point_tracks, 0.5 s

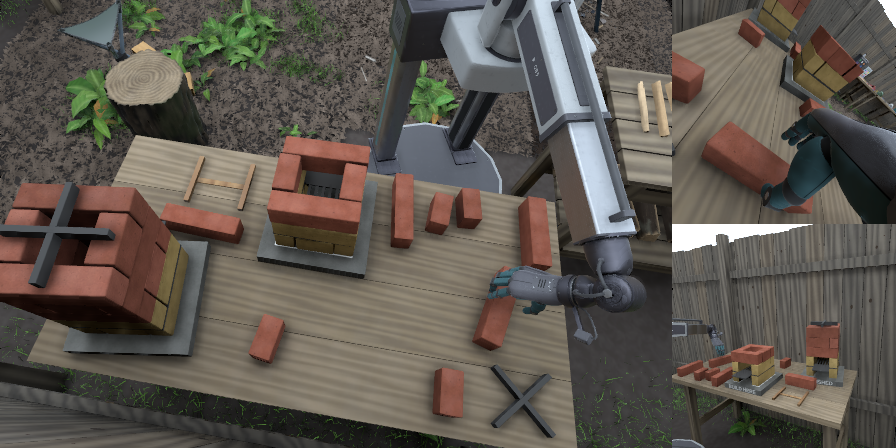R 400 179 919, -5 44 90, -89 -43 16, 69, tips 15 6 122, 21 90 123, 4 90 123, -12 90 120, -28 91 104. Base. Camera 990, 4 -44 -90
0: (534.5, 285.1, 0.811)
1: (527.3, 309.5, 0.911)
2: (490.3, 291.8, 0.926)
3: (0.015, 0.006, 0.122)
4: (0.021, 0.090, 0.123)
5: (0.004, 0.090, 0.123)
6: (-0.012, 0.090, 0.120)
7: (-0.028, 0.091, 0.104)
base: (0.000, 0.000, 0.000)

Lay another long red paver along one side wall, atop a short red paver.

0: (530.6, 286.7, 0.828)
1: (522.0, 309.5, 0.929)
2: (489.5, 294.0, 0.942)
3: (0.015, 0.012, 0.122)
4: (0.021, 0.084, 0.123)
5: (0.004, 0.085, 0.123)
6: (-0.012, 0.086, 0.120)
7: (-0.028, 0.087, 0.105)
